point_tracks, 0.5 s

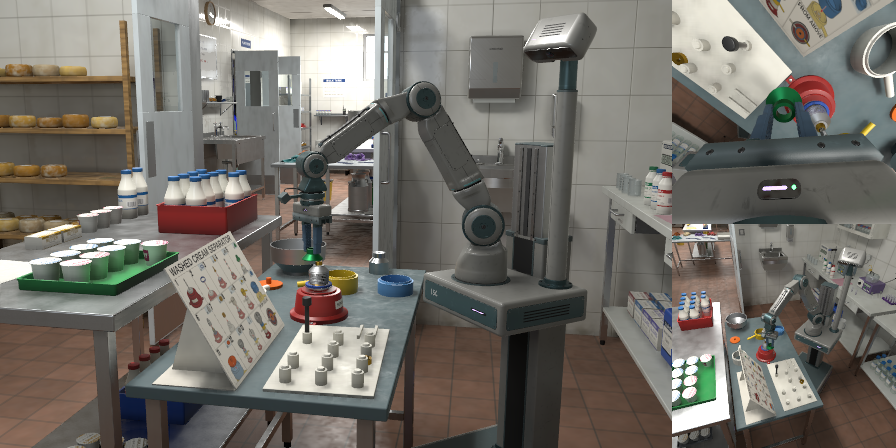R -64 65 1770, 0 98 18, -66 -13 74, 30. Base. Camera 609, 0 -98 -18
0: (310.9, 202.9, 1.748)
1: (317.2, 248.7, 1.751)
2: (305.3, 245.7, 1.788)
base: (0.000, 0.000, 0.000)

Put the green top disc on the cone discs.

0: (316.7, 196.0, 1.850)
1: (322.1, 239.1, 1.855)
2: (312.1, 236.7, 1.888)
